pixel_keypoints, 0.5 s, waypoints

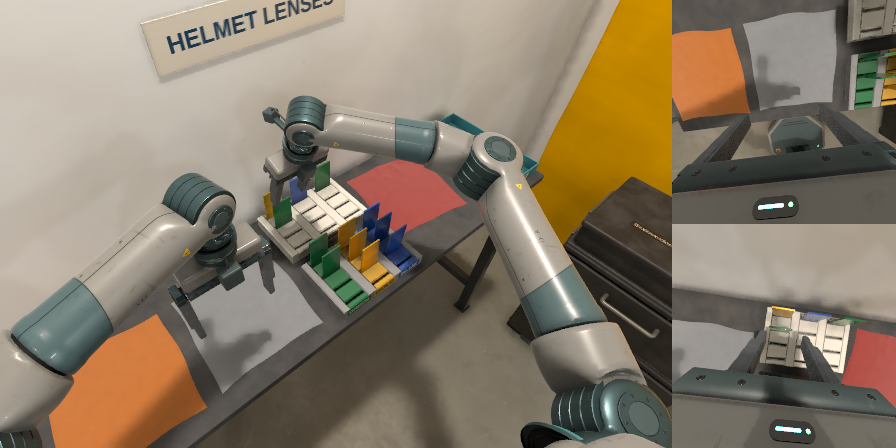R -111 -73 946, -22 42 88, 77 -48 42, 65. L -178 146 716, -1 65 76, 77 -48 42, 128. Base. Camera 829, 1 -65 -76

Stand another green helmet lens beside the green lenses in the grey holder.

R451431558430480553458456551 B500500500
